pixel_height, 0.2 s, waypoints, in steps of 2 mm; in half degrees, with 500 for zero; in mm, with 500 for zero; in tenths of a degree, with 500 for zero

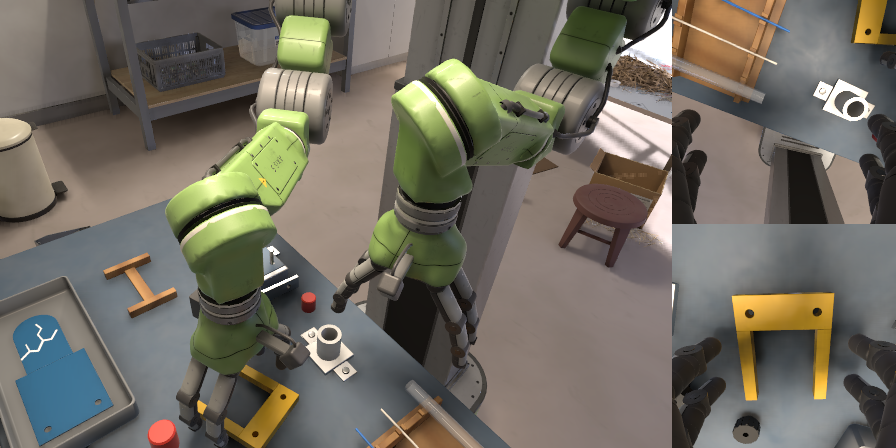R -85 523 336, 0 100 1, -50 0 -87, 100, tips 19 -57 147, 18 59 147, -18 59 147, -18 -59 147. L 100 434 375, 0 100 0, -88 0 48, 126, tips 18 74 147, 18 -74 147, -18 -74 147, -18 74 147. Base. Camera 1377, 3 62 78, 100 -5 0

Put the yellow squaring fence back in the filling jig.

R241396418500500500495t500501500i500496500m500496500r500504500 L402317471 B500500500
